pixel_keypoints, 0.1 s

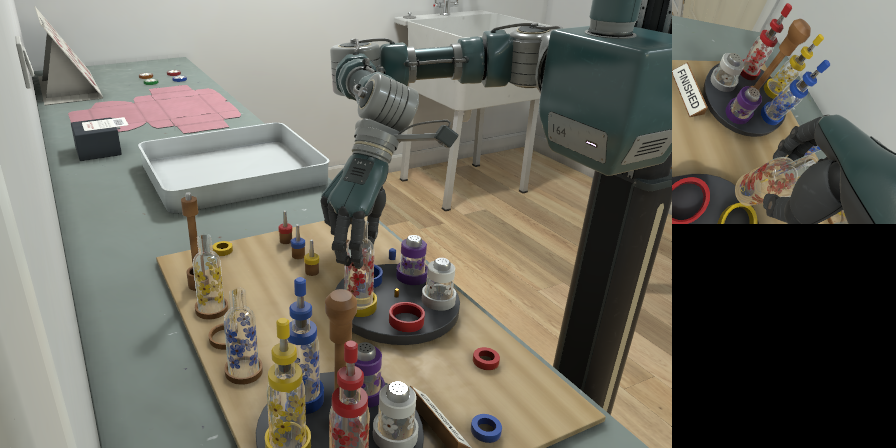R 36 40 905, -1 88 47, -50 40 -77, 34, tips 15 21 124, 24 69 125, 6 71 125, -10 41 57, -22 41 52. Base. Camera 621, 0 -88 -47

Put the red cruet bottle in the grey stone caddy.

R557427503559530497548547510t502521495i499491498m499490497r500501499l501500500
